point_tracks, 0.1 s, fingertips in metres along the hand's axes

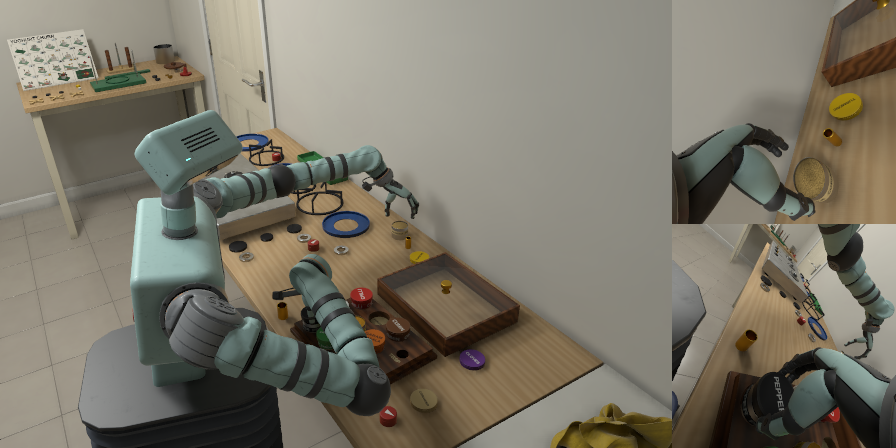R -57 212 1403, 5 86 51, 1 -51 86, 51, tips 12 6 105, 20 70 105, 5 70 105. L 199 -31 1783, 4 86 52, -99 -4 14, 64, tips 12 -1 105, 20 -77 105, 6 -78 105. Base. Camera 969, -4 -86 -51
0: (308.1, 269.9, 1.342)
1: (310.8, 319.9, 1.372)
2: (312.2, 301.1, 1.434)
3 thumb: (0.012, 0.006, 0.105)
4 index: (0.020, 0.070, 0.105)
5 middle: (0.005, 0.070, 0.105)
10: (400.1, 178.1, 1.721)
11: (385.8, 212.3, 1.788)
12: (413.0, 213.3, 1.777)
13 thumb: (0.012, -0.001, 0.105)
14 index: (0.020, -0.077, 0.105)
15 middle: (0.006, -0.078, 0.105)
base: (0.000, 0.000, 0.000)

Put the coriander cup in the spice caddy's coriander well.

0: (308.1, 269.8, 1.341)
1: (311.0, 317.9, 1.378)
2: (312.1, 303.0, 1.427)
3 thumb: (0.014, 0.025, 0.103)
4 index: (0.019, 0.060, 0.104)
5 middle: (0.005, 0.061, 0.103)
10: (400.2, 178.1, 1.719)
11: (385.7, 212.4, 1.786)
12: (413.2, 213.4, 1.775)
13 thumb: (0.012, -0.001, 0.104)
